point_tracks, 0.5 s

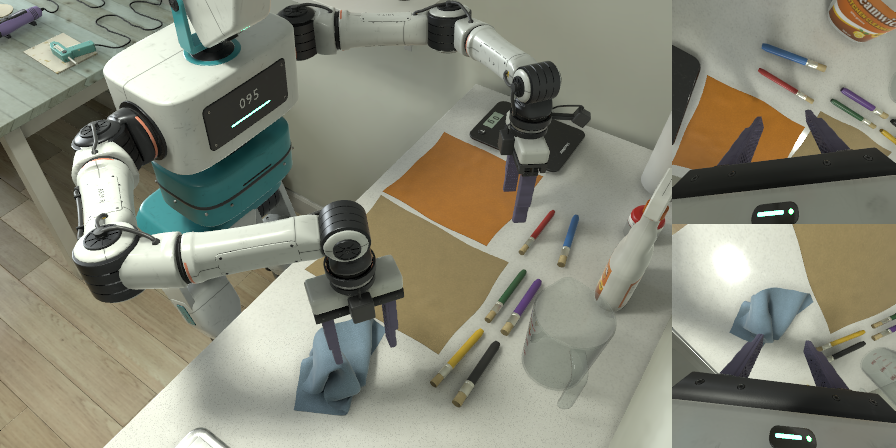R 44 188 953, 13 70 71, 95 -28 10, 76. L 345 -45 1185, 6 72 69, 0 69 -72, 79. Base. Camera 1837, -3 -68 -74
0: (354.9, 297.2, 0.868)
1: (333.5, 353.8, 0.948)
2: (392.3, 335.1, 0.958)
10: (523.0, 149.4, 1.102)
11: (519.2, 217.0, 1.149)
12: (508.6, 183.1, 1.221)
base: (0.000, 0.000, 0.000)

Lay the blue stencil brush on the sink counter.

0: (382.2, 291.0, 0.875)
1: (366.5, 343.4, 0.960)
2: (415.4, 338.3, 0.952)
10: (532.6, 150.8, 1.102)
11: (536.4, 214.4, 1.153)
12: (515.0, 189.4, 1.211)
